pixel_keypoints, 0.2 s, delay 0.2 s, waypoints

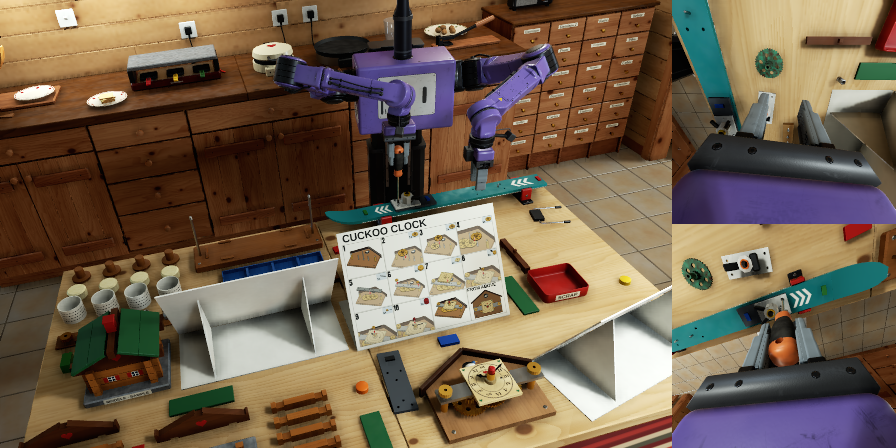R 192 -199 1747, 4 83 55, -99 10 -7, 33. L 418 -125 1660, 6 82 57, 7 57 -82, 42. Base. Camera 1078, -6 -82 -57

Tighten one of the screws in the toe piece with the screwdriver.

R560349500562402502558405497 L644381500643443500637427500 B500500500
